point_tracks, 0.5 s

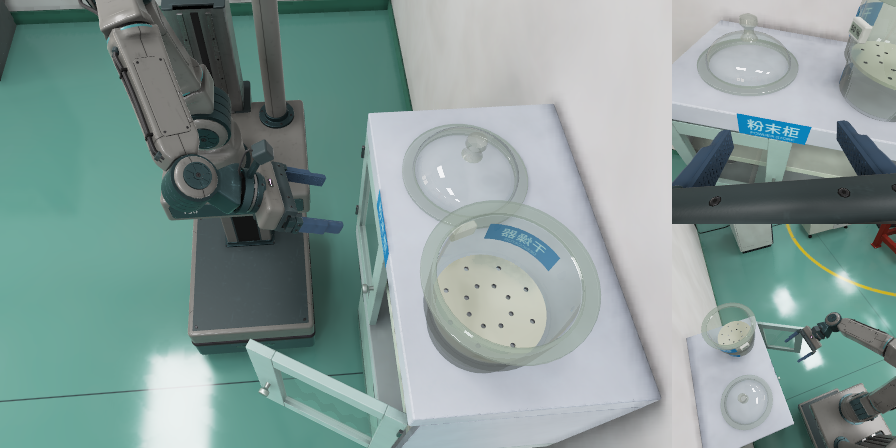R -17 -35 906, 87 10 49, 27 73 -63, 99. Camera 2068, 2 -50 -87
0: (256.1, 192.1, 0.848)
1: (315.7, 176.9, 0.943)
2: (334.1, 228.2, 0.869)

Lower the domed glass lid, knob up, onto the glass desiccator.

0: (332.6, 152.4, 0.844)
1: (381.5, 142.4, 0.943)
2: (404.0, 190.9, 0.881)
